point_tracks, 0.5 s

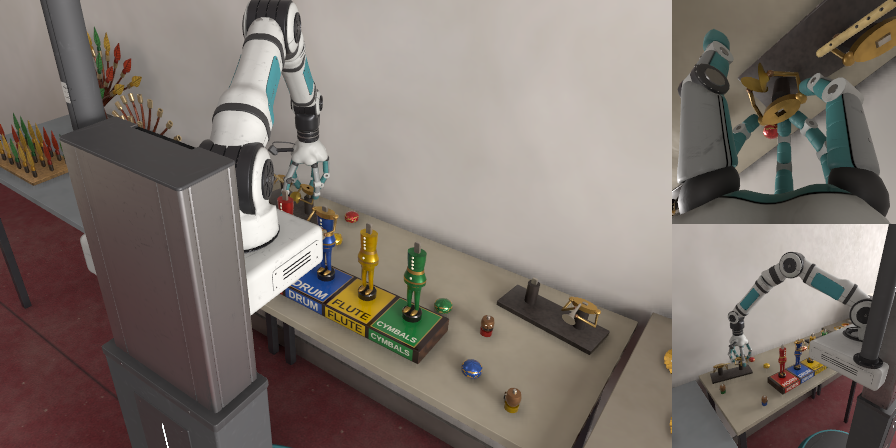R -73 -105 1683, 1 85 53, 79 -34 52, 66, tips 0 -94 146, 40 -12 150, 9 12 147, -8 12 146, -40 -12 149. Base. Camera 905, 0 -85 -53
0: (307.8, 147.4, 1.619)
1: (297.0, 190.7, 1.661)
2: (321.4, 181.5, 1.705)
3: (0.000, -0.094, 0.146)
4: (0.040, -0.012, 0.150)
5: (0.009, 0.012, 0.147)
6: (-0.008, 0.012, 0.146)
7: (-0.040, -0.012, 0.149)
base: (0.000, 0.000, 0.000)

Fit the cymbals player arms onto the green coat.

0: (307.8, 144.5, 1.614)
1: (297.1, 188.0, 1.656)
2: (321.3, 179.0, 1.700)
4: (0.030, -0.010, 0.147)
5: (0.008, 0.011, 0.147)
6: (-0.008, 0.011, 0.146)
7: (-0.030, -0.010, 0.147)
